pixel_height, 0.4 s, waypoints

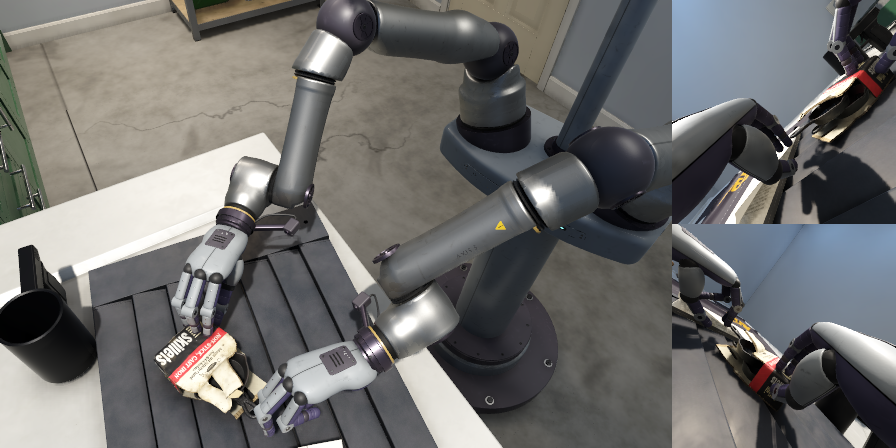R -191 674 364, -21 76 -62, -24 -65 -72, 22, tips 17 32 137, 24 71 138, 6 72 137, -13 67 133. L -72 682 220, -48 78 -39, 74 60 30, 21, tips 17 -33 137, 24 -70 138, 5 -70 138, -11 -30 88. Camera 745, 1 77 64, 100 -1 0

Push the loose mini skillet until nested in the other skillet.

R209322069500500500485t499504499i500496499m500499500r500500500 L267405063500500500499t500499499i500499500m500500500r500500499
